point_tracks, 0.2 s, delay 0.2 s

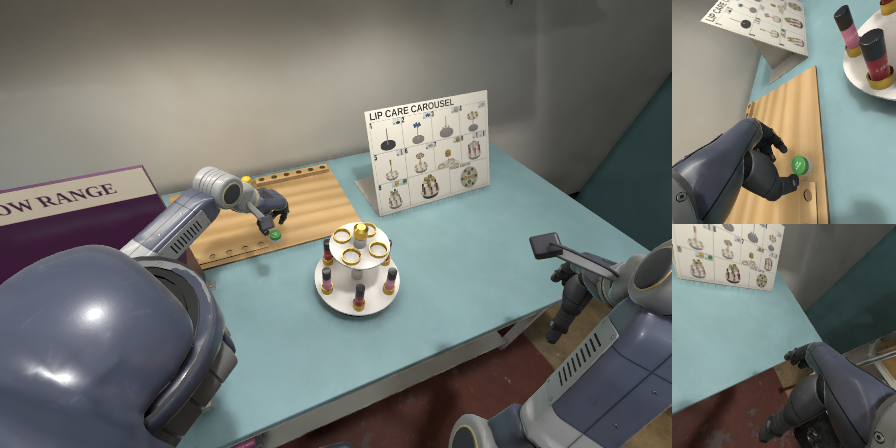R 346 126 448, 0 70 71, 56 -59 58, 96, tips 15 -12 123, 21 106 124, 4 106 125, -13 107 122, -28 104 102. L -165 4 758, -14 61 78, -65 55 -53, 22, tips 16 -21 125, 16 -72 126, 6 -43 74, -10 -40 66, -22 -39 59. Base. Head 34 45. Camera 608, 0 -70 -71
0: (608.8, 255.7, 0.362)
1: (552.3, 333.8, 0.414)
2: (560.3, 277.4, 0.481)
3: (0.015, -0.012, 0.123)
4: (0.021, 0.106, 0.124)
5: (0.004, 0.106, 0.125)
6: (-0.013, 0.107, 0.122)
7: (-0.028, 0.104, 0.102)
10: (270.9, 193.4, 0.664)
11: (266.6, 229.0, 0.747)
12: (278.6, 220.4, 0.769)
13: (0.016, -0.021, 0.125)
14: (0.016, -0.072, 0.126)
15: (0.006, -0.043, 0.074)
16: (-0.010, -0.040, 0.066)
17: (-0.022, -0.039, 0.059)
base: (0.000, 0.000, 0.000)
head: (0.591, 0.792)

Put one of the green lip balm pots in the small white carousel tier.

0: (608.9, 255.8, 0.362)
1: (552.3, 333.9, 0.414)
2: (560.3, 277.4, 0.481)
10: (270.5, 192.9, 0.666)
11: (266.5, 228.8, 0.748)
12: (278.1, 220.1, 0.771)
14: (0.015, -0.072, 0.126)
15: (0.006, -0.043, 0.073)
16: (-0.010, -0.040, 0.065)
head: (0.592, 0.792)
